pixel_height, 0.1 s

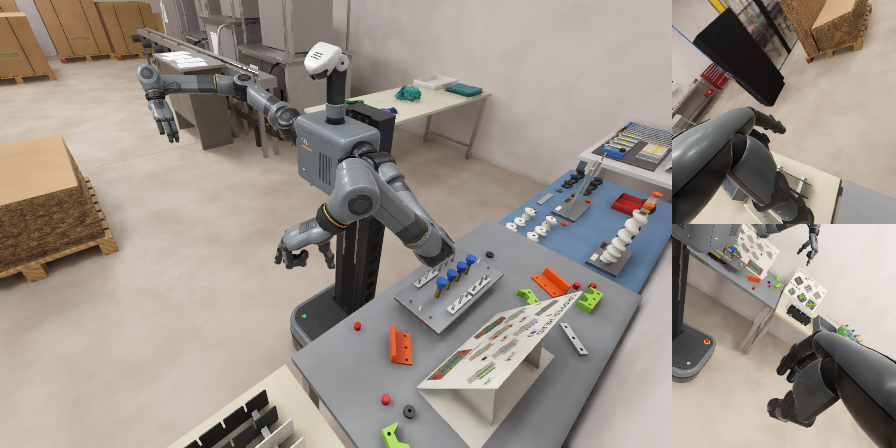R -619 486 1170, 0 100 -1, 49 -1 -87, 33, tips 17 22 124, 26 71 125, 6 71 124, -13 40 67. L -59 489 492, 0 100 0, 100 0 -1, 71, tips 17 13 121, 29 -105 123, 6 -44 75, -13 -40 66. Base. Camera 898, 1 61 79, 100 -2 0

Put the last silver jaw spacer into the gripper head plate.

R172136412500500500499t500500500i500500500m500500500r500500500 L303263409500500500501t500500500i500500500m500500500r500500500 B450500500
